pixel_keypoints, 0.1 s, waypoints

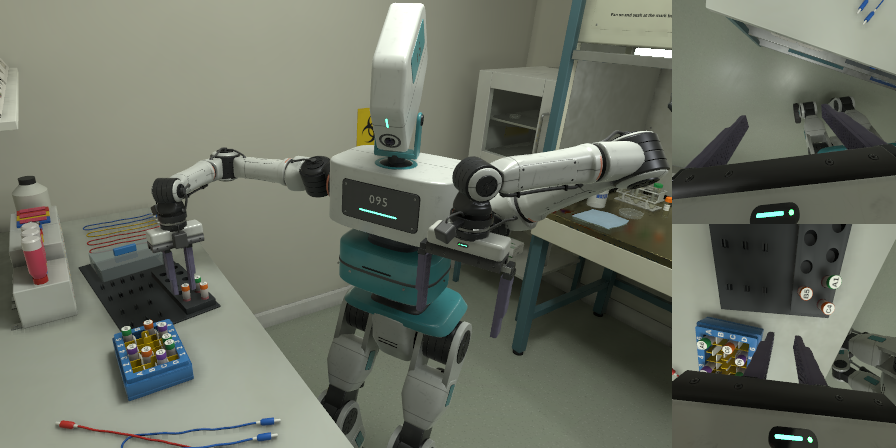R -396 163 1254, 4 94 33, 81 -22 54, 34. L 219 165 871, -2 91 41, -83 -24 50, 128. Base. Camera 781, 2 -91 -41

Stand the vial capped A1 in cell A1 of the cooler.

R351510571348575567367567566 L627547500581615500659656499 B500500500
